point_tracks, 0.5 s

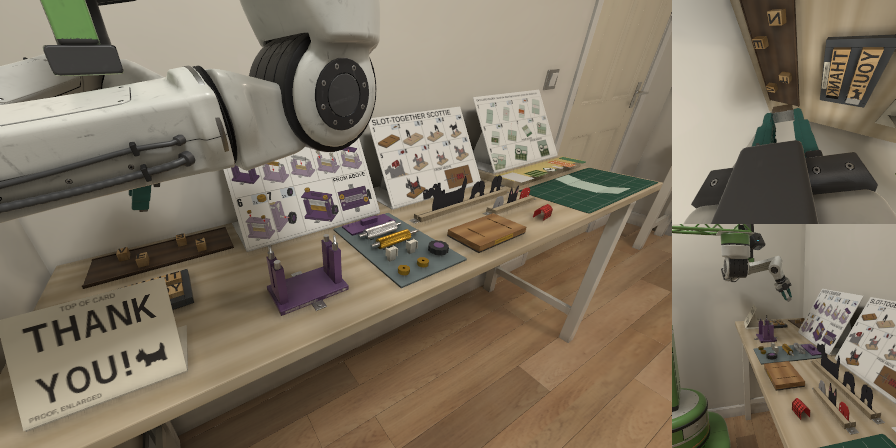R -394 -53 599, -44 65 62, 46 76 -46, 28. Base. Camera 414, -4 -89 -46
0: (140.2, 148.1, 0.524)
1: (136.1, 187.8, 0.610)
2: (139.9, 205.1, 0.588)
base: (0.000, 0.000, 0.000)

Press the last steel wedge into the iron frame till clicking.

0: (74.1, 193.8, 0.503)
1: (92.8, 245.5, 0.577)
2: (91.4, 257.3, 0.550)
